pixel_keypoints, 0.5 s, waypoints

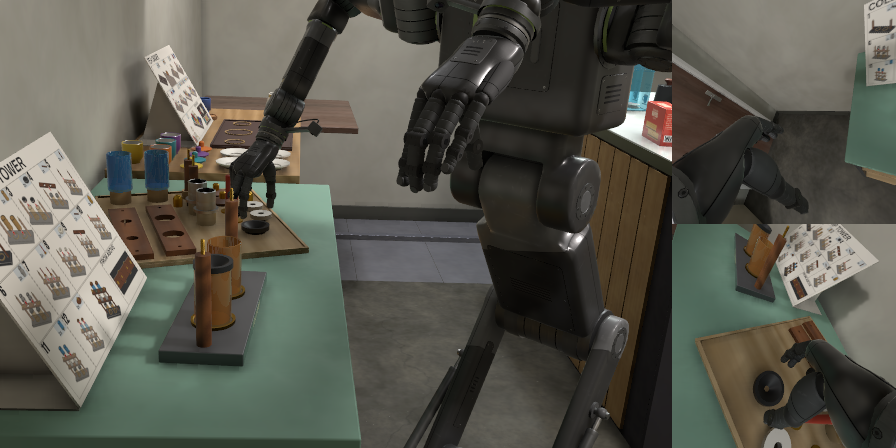R -170 -36 1562, -4 95 31, -60 23 -77, 76, tips 15 1 124, 24 92 125, 7 92 125, -10 40 66, -22 39 59. L 113 -59 776, -5 95 31, 69 -20 70, 96, tips 15 12 123, 21 -106 124, 4 -106 125, -13 -107 122, -28 -104 102. Base. Camera 528, 4 -95 -31

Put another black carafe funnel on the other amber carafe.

R420416507435489508402506505t500500500i500500500m500500500r500500500l500500500 L617240500637403500572427500 B500500500
